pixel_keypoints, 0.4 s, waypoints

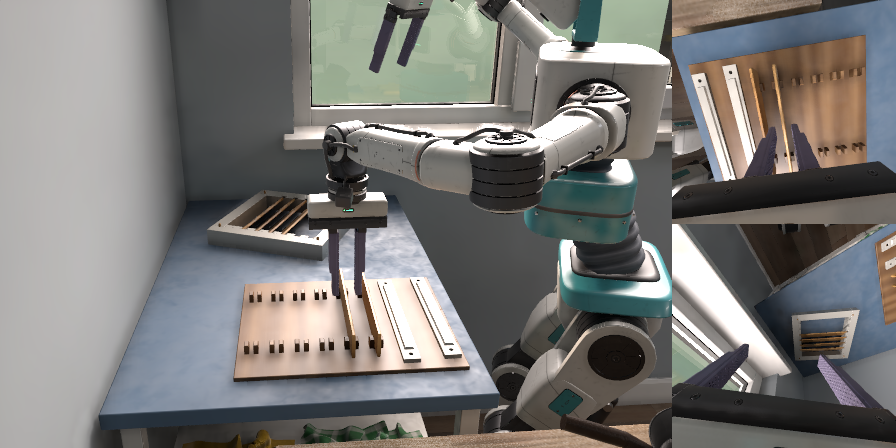R 127 -382 1431, -29 80 52, -54 31 -78, 128. L 18 109 1052, 0 93 37, -100 3 -7, 28. Base. Camera 572, 0 -93 -38

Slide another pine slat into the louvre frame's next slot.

L510518510496611509523610510 B500500500
